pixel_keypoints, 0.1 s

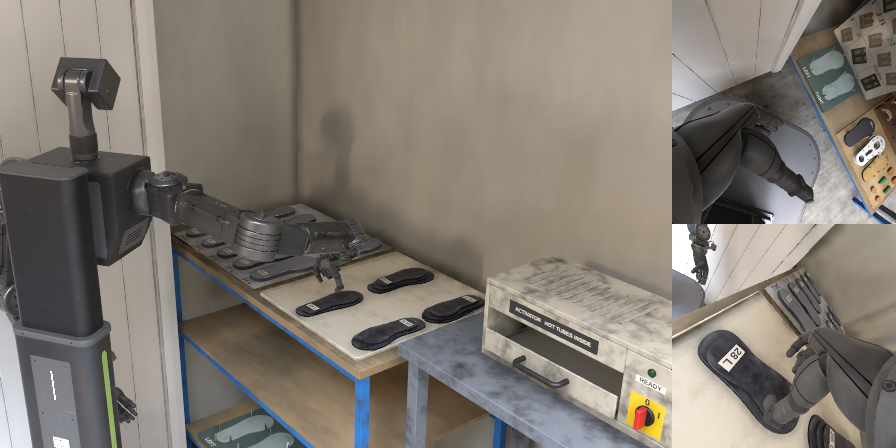R -18 161 2106, 8 89 44, -61 -31 73, 39, tips 13 4 96, 13 74 97, 5 36 62, -8 34 56, -18 33 50. L -582 533 2329, 82 56 -12, 20 -47 -86, 81, tips 13 10 103, 18 -89 104, 3 -90 105, -10 -90 102, -24 -88 86. Base. Camera 1804, 0 -93 -36

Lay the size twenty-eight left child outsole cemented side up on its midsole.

R488534501499601501485589501t500500500i500500500m500500500r500500499l500500500 L265739500297768500298782500t500500500r500500500l500500500 B500500500
